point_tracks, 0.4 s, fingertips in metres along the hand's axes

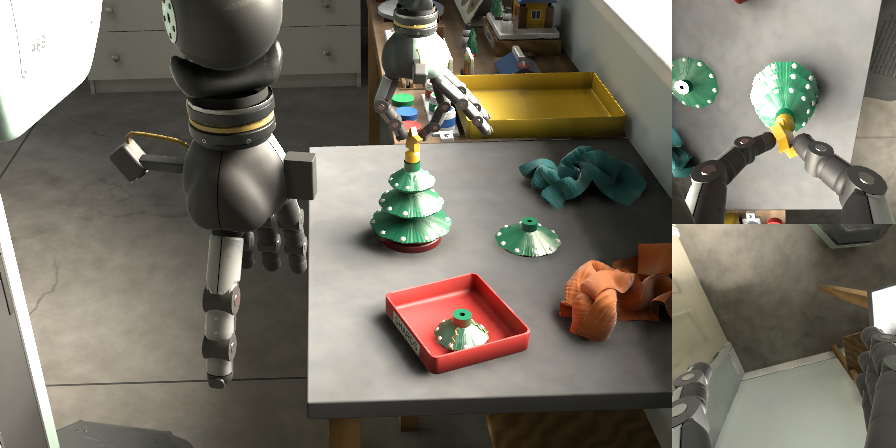R -69 62 701, 2 86 51, 19 -50 85, 126, tips 0 -75 145, 23 74 147, 0 74 147, -23 74 147. L 112 -137 1299, 3 86 50, -100 -1 7, 14, tips 0 17 145, 23 -102 129, 0 -15 147, -23 -103 129. Camera 1461, -2 -86 -50
0: (235.0, 165.1, 0.640)
1: (218.9, 361.8, 0.639)
2: (269.8, 253.3, 0.762)
3 thumb: (0.000, -0.075, 0.145)
4 index: (0.023, 0.074, 0.147)
5 middle: (0.000, 0.074, 0.147)
6 ring: (-0.023, 0.074, 0.147)
10: (413.9, 48.4, 1.238)
11: (400.6, 128.2, 1.300)
12: (424.4, 128.3, 1.297)
13 thumb: (0.000, 0.017, 0.145)
14 index: (0.023, -0.102, 0.129)
15 middle: (0.000, -0.015, 0.147)
16 ring: (-0.023, -0.103, 0.129)

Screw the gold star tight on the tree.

0: (235.2, 165.0, 0.640)
1: (219.2, 361.8, 0.639)
2: (269.9, 253.2, 0.762)
10: (413.8, 48.6, 1.239)
11: (405.4, 128.4, 1.300)
12: (419.3, 128.5, 1.298)
13 thumb: (0.000, -0.006, 0.134)
14 index: (0.023, -0.097, 0.134)
15 middle: (0.000, 0.017, 0.128)
16 ring: (-0.023, -0.097, 0.134)
